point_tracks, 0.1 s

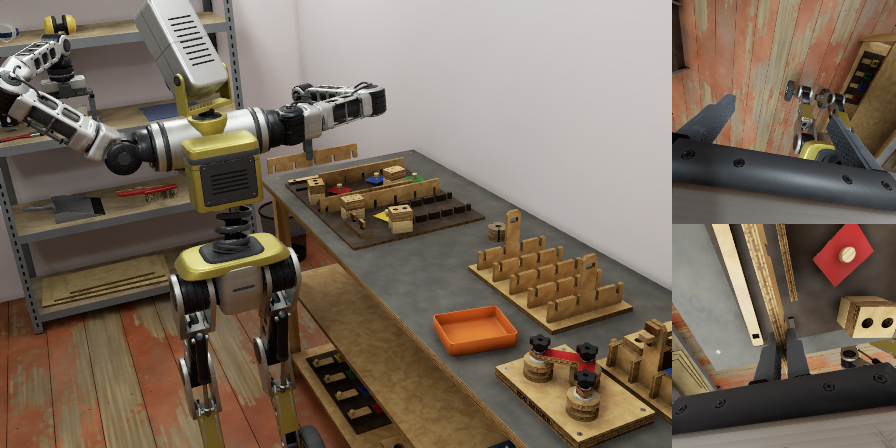R -92 -228 2344, 6 91 40, 39 35 -85, 8. L -727 -279 1935, 5 91 41, 92 -21 34, 110. Base. Camera 1713, -6 -91 -41
0: (304.7, 119.7, 2.296)
1: (305.8, 153.6, 2.356)
2: (308.9, 155.9, 2.332)
10: (61.6, 78.2, 1.886)
11: (95.3, 117.9, 1.957)
12: (46.0, 125.4, 1.913)
base: (0.000, 0.000, 0.000)

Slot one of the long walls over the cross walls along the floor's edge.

0: (304.3, 115.9, 2.291)
1: (306.0, 150.3, 2.347)
2: (308.1, 151.9, 2.330)
